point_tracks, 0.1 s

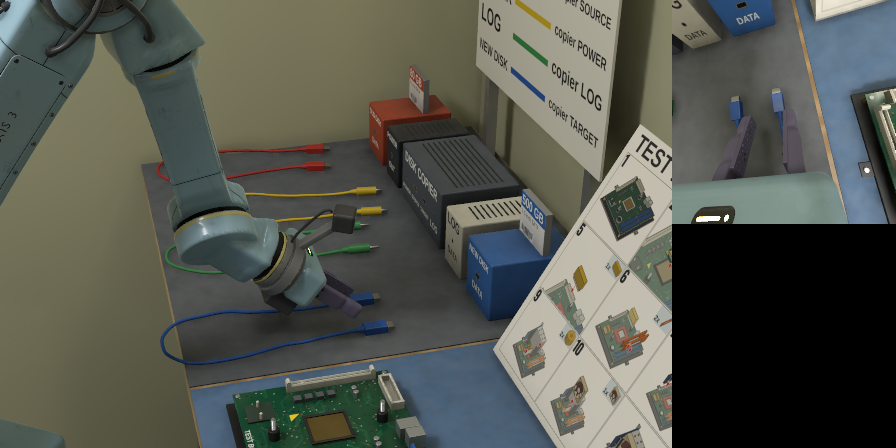R 15 93 1248, 76 48 44, 21 45 -87, 33. Camera 723, -1 -88 -47
0: (265.1, 254.9, 1.196)
1: (342.7, 292.1, 1.271)
2: (353.1, 316.1, 1.225)

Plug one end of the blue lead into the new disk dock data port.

0: (274.3, 257.8, 1.200)
1: (351.2, 294.8, 1.275)
2: (361.8, 318.7, 1.229)
